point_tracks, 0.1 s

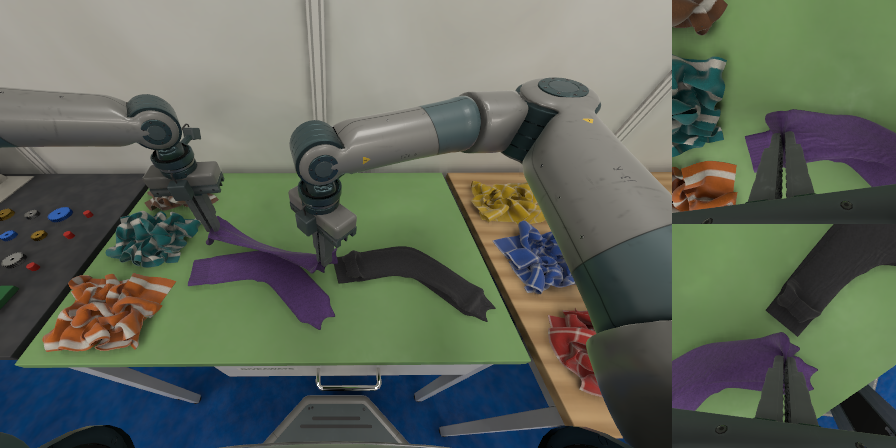R -25 74 541, 0 67 74, 69 54 -49, 3. L -302 3 605, 0 66 75, 99 -8 7, 5. Base. Head 0 48. Camera 1369, 0 -67 -75
0: (321.0, 219.4, 0.452)
1: (319.8, 253.5, 0.547)
2: (327.0, 260.1, 0.535)
10: (189.6, 186.1, 0.515)
11: (216.5, 223.7, 0.606)
12: (205.8, 224.6, 0.604)
base: (0.000, 0.000, 0.000)
head: (0.001, 0.838)

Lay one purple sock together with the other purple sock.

0: (315.2, 226.8, 0.446)
1: (315.2, 260.5, 0.540)
2: (321.5, 266.4, 0.530)
10: (183.0, 192.1, 0.510)
11: (211.3, 229.2, 0.601)
12: (199.7, 230.1, 0.599)
